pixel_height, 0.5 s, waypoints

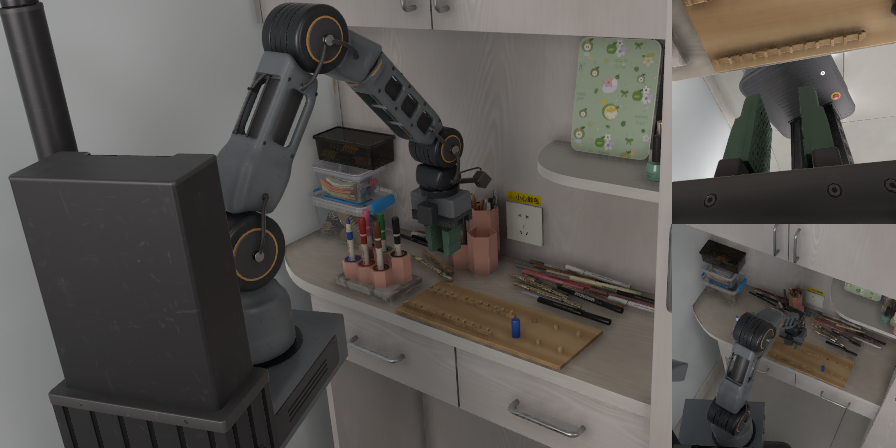R 127 614 1354, 2 100 3, 71 1 -71, 25. Base. Camera 776, -4 38 92, 99 11 0

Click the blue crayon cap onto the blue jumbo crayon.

R493279120497500501500 B500500500
